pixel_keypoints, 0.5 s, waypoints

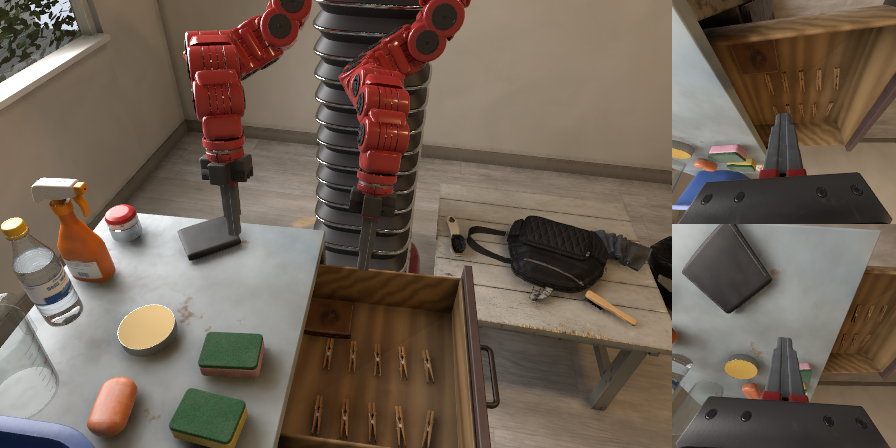R -188 7 870, 1 90 43, 98 7 -19, 0. L 52 72 878, -13 95 27, 98 15 -8, 0. Camera 1524, 0 -75 -66

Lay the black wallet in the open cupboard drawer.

R329431562342517559352513567 L536464500
